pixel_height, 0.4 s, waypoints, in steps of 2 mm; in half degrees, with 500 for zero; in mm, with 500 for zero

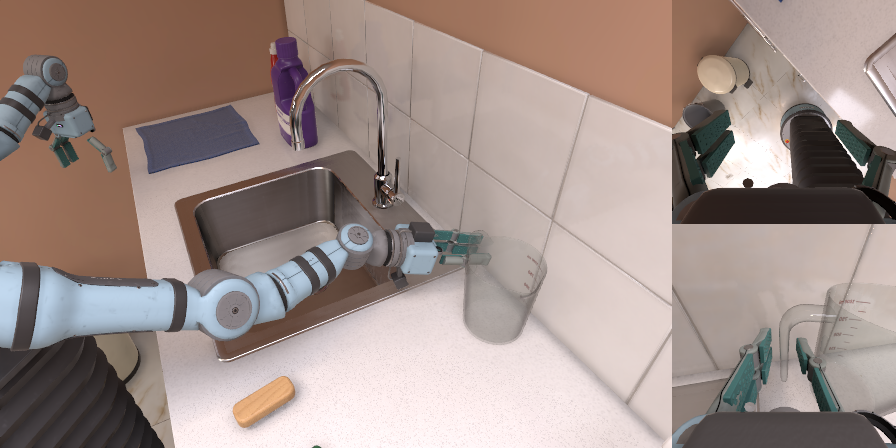R 208 568 608, 94 28 18, 20 -4 -98, 32. L -622 529 931, 0 100 0, 93 0 -36, 120. Camera 1560, -5 62 78, 100 7 0

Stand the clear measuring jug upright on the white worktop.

R470250498500500500500 L090166515
